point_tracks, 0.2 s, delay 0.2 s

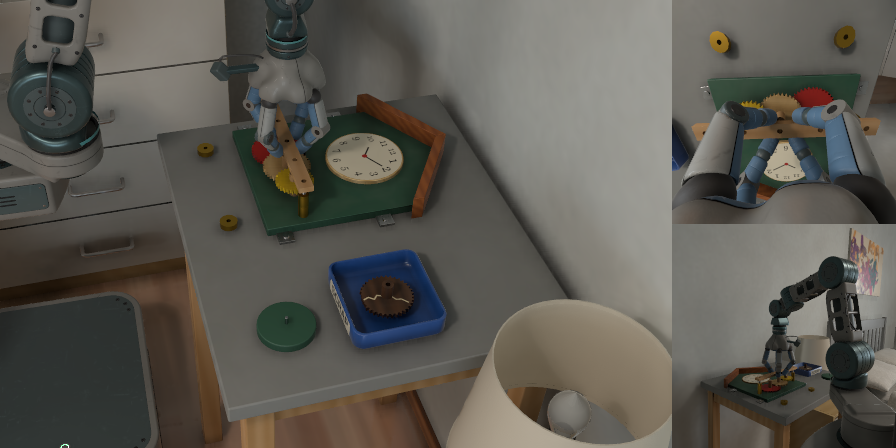R -75 -131 1432, -4 74 68, 50 -57 65, 29, tips 0 -26 157, 28 0 156, 0 23 156, -24 0 156. Base. Camera 937, 4 -74 -67
0: (285.9, 71.1, 1.351)
1: (277.0, 145.8, 1.416)
2: (294.4, 129.3, 1.448)
3: (0.000, -0.026, 0.157)
4: (0.028, 0.000, 0.156)
5: (0.000, 0.023, 0.156)
6: (-0.024, 0.000, 0.156)
base: (0.000, 0.000, 0.000)

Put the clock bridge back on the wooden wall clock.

0: (285.9, 76.7, 1.358)
1: (279.7, 148.3, 1.428)
2: (291.9, 136.6, 1.450)
3: (0.000, -0.015, 0.152)
4: (0.014, -0.003, 0.150)
5: (-0.002, 0.011, 0.150)
6: (-0.008, -0.003, 0.148)
